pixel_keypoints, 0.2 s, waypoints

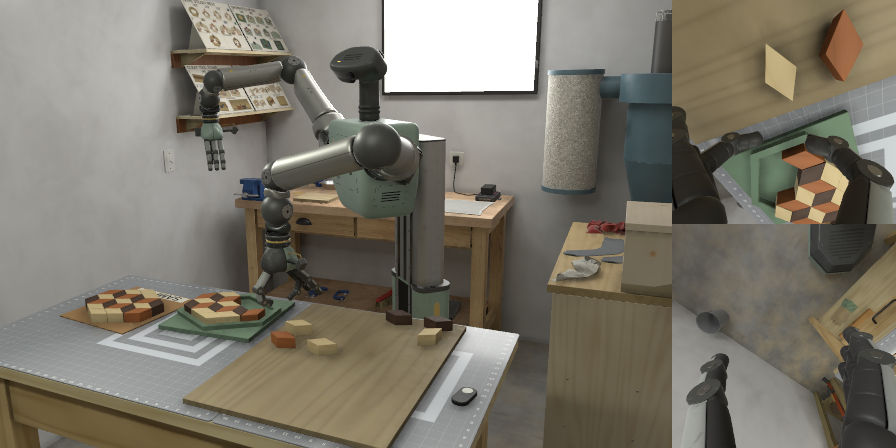R -442 -219 2214, 3 97 23, 33 21 -92, 126, tips 0 -75 145, 23 74 147, 0 74 147, -23 74 147. L -136 193 1501, 1 97 23, -77 16 -61, 43, tips 0 31 129, 23 -102 129, 0 -30 130, -23 -101 131. Base. Camera 1570, -2 -97 -23

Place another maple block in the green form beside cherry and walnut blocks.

R375359500375405500381412500 L453557481442633480466622483t500500500i500500500m500500500r500498498 B500500500
